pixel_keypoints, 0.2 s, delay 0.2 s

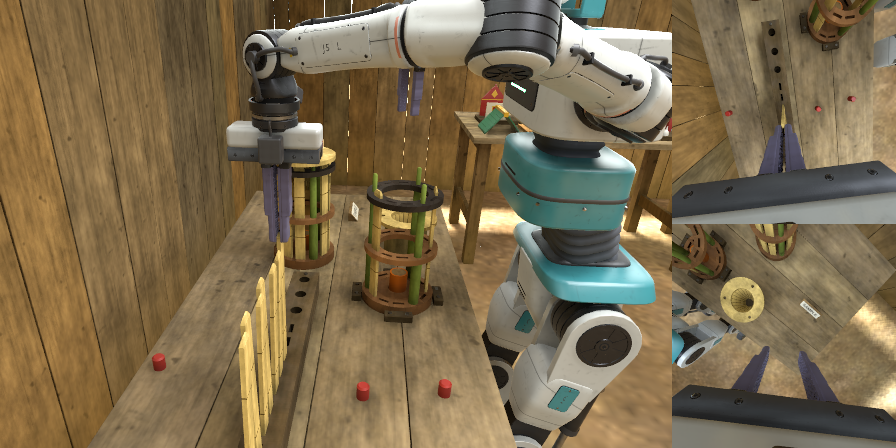R 204 -325 1360, -2 91 41, -44 -38 81, 54. L -87 13 739, -1 91 42, 100 5 -7, 5. Base. Camera 608, 2 -91 -41

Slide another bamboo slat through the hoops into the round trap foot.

R574261500 L459314476467436477454435478 B500500500
